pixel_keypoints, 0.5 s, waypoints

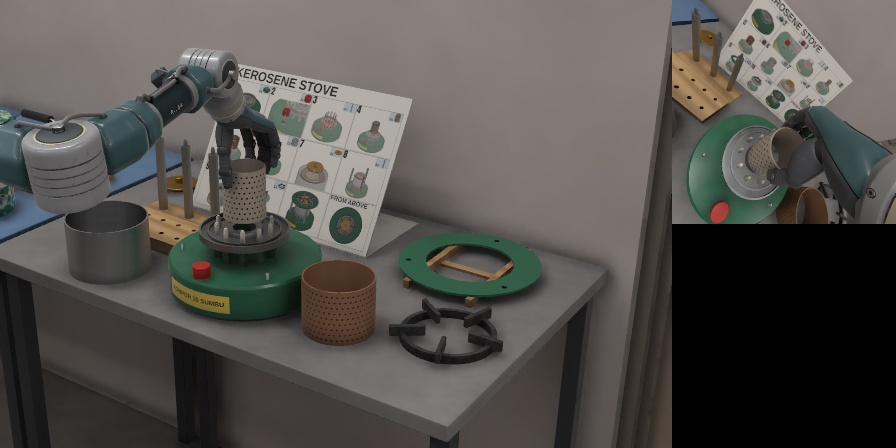R -157 -85 1747, -1 92 40, 45 -35 82, 64, tips 14 7 124, 21 85 125, 4 87 126, -12 82 122, -27 82 109. Base. Camera 840, 1 -91 -40

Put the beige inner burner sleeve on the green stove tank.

R401323501392438506414417498t500512499i499494500m500496500r500499500l500500500
